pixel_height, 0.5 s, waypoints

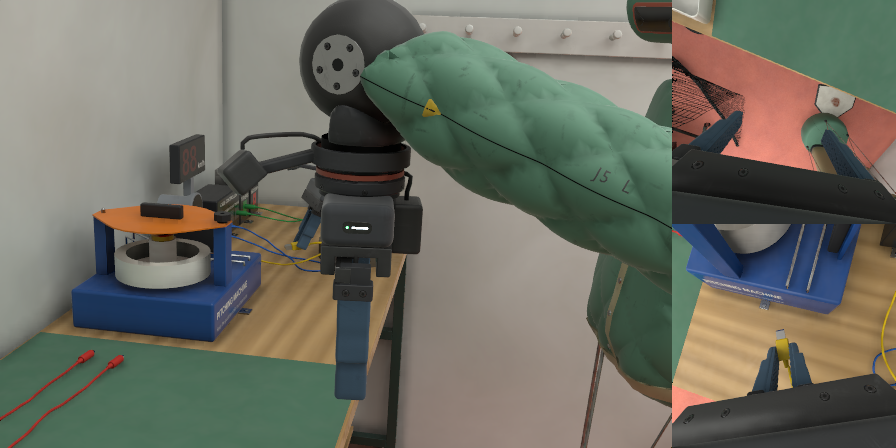R -54 444 1483, -41 90 -13, -29 0 96, 16. L 20 241 537, 0 100 0, 4 0 100, 110. Base. Camera 572, 1 26 96, 100 -3 0

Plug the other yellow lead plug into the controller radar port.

R302221111500525503484 L351343332500500500500 B500500500
